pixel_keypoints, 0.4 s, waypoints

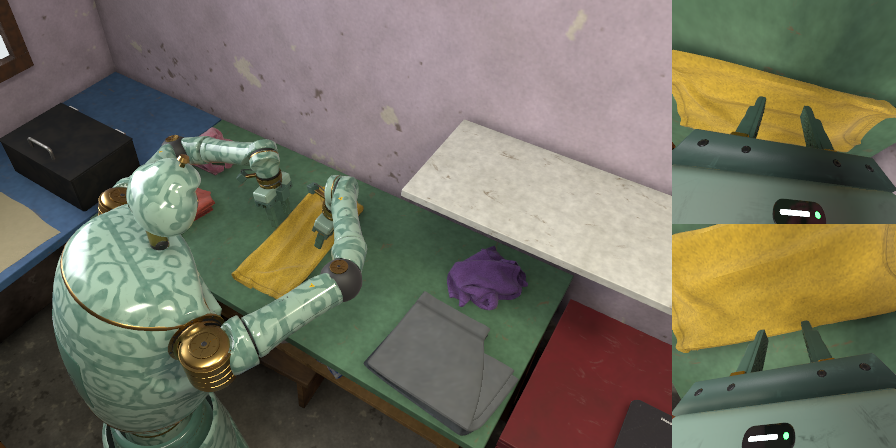R -32 37 1673, -22 57 79, 52 -62 59, 48. L -157 -21 1721, 15 75 64, 52 -62 59, 50. Base. Camera 1296, 0 -69 -72

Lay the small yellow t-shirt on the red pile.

R495496519480542519492519518 L436454521452491520438514520 B500500500
